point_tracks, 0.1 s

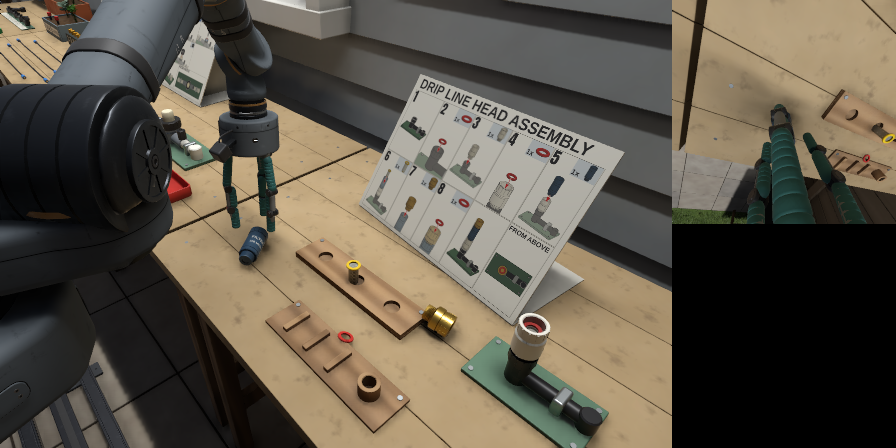R -152 -12 860, -1 88 47, 94 -14 30, 64. Base. Camera 557, -2 -81 -59
0: (251.1, 157.4, 0.804)
1: (233.7, 220.1, 0.847)
2: (277.3, 214.0, 0.872)
base: (0.000, 0.000, 0.000)

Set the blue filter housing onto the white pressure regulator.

0: (250.7, 158.5, 0.805)
1: (233.3, 221.1, 0.848)
2: (276.8, 214.9, 0.873)
